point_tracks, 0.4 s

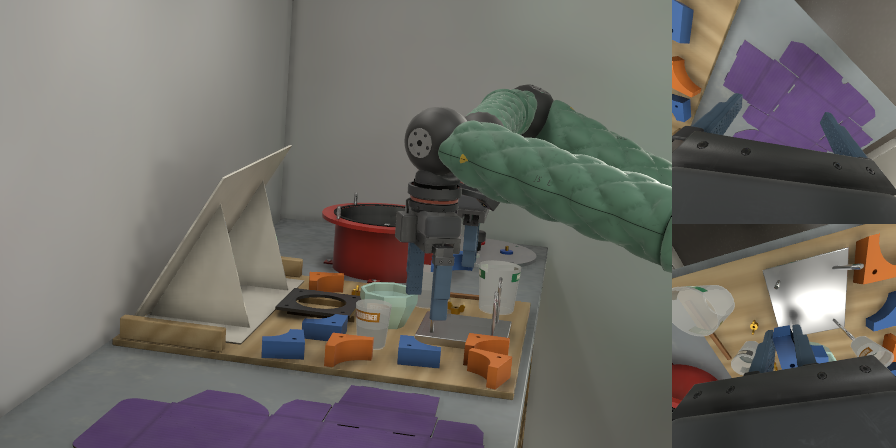R 230 58 1930, -6 98 20, -21 19 -96, 25. L 119 97 1478, -6 98 20, 19 21 -96, 110. Base. Camera 576, 7 -98 -21
0: (474.6, 188.2, 1.905)
1: (469.6, 253.9, 1.951)
2: (467.2, 259.5, 1.908)
10: (432.3, 207.5, 1.453)
11: (438.6, 310.8, 1.415)
12: (412.3, 283.6, 1.540)
base: (0.000, 0.000, 0.000)

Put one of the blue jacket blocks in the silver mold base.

0: (472.9, 203.7, 1.912)
1: (467.2, 270.4, 1.946)
2: (466.4, 273.1, 1.927)
10: (432.3, 207.5, 1.453)
11: (438.6, 310.9, 1.415)
12: (412.3, 283.6, 1.540)
